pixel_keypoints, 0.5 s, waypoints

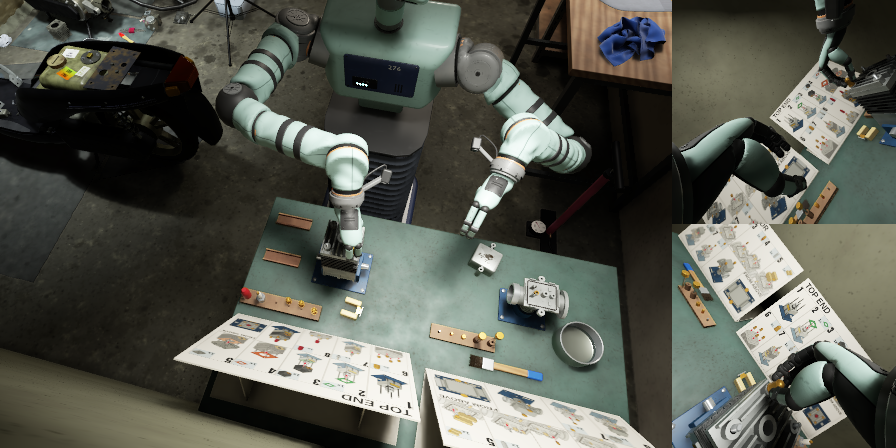R 35 50 835, 2 46 89, 0 89 -46, 5, tips 12 31 104, 20 49 105, 5 46 105. L 271 4 815, -22 75 63, 46 -49 74, 37, tips 12 -14 105, 17 -64 105, 4 -64 106. Base. Camera 969, -1 -46 -89

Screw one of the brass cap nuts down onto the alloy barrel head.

R518495499519532495512538504t500503499i500499499m500499499 L658430500634492497629511503t500500500i500500500m500500500 B500500500
